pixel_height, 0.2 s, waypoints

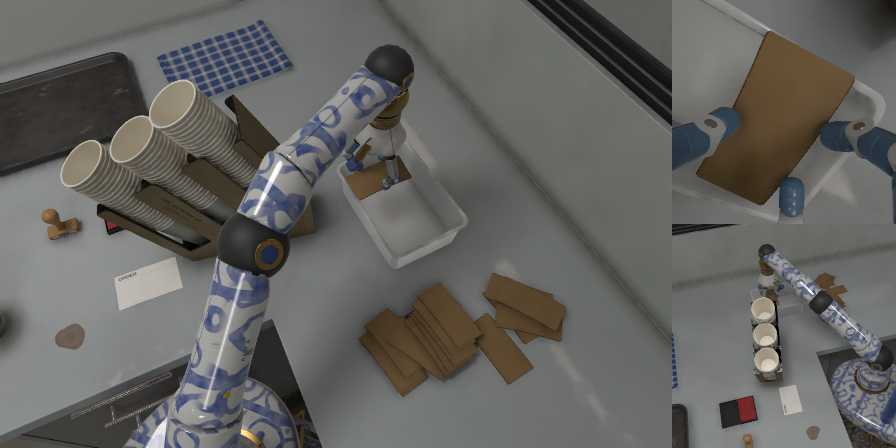R 61 705 554, -3 100 6, -44 -7 89, 55, tips 0 -41 147, 25 21 145, -25 21 145. Base. Camera 831, -2 86 52, 100 3 0

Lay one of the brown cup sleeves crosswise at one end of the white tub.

R381165114509499506485t500514497i495490497m504490498 B500500500
